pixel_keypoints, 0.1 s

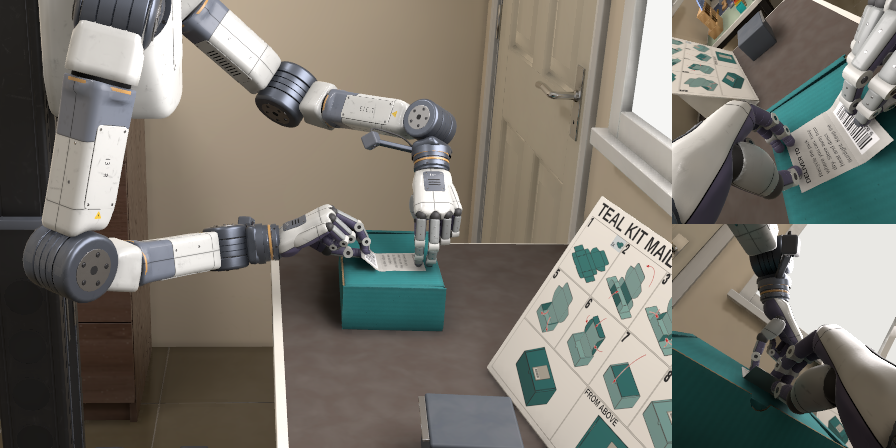R 41 40 1675, 84 47 25, 53 -81 -26, 0, tips 15 40 124, 23 51 125, 7 50 125, -10 43 56, -22 41 51. L 143 49 1681, -4 94 33, -6 -33 94, 25, tips 17 -28 124, 24 -67 126, 6 -68 126, -10 -40 66, -21 -39 59. Base. Camera 720, 3 -94 -35

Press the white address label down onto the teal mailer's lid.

R462483500521542500527528500t500512495i499495498m499492496r500499500l500500500 L592445502585541504589556501t493504500m500500500r500500500l500500499 B500500500
